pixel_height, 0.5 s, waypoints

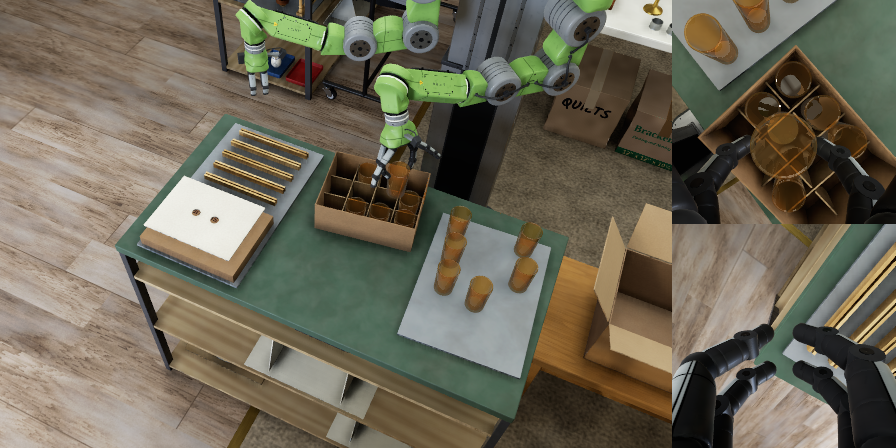R -195 1335 1544, 0 100 0, 20 0 -98, 15, tips 19 -15 146, 18 15 147, -18 15 146, -18 -15 147. L 218 1263 1144, 18 94 -29, -87 1 -50, 126, tips 18 98 131, 18 -104 128, -18 -34 148, -18 34 148. Base. Camera 1482, 3 79 61, 100 -3 0

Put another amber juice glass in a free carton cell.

R258087147500500500499t500500500i500500500m500501500r500500500 L392167217500501501500t500500500m500517497r500483497 B500500500
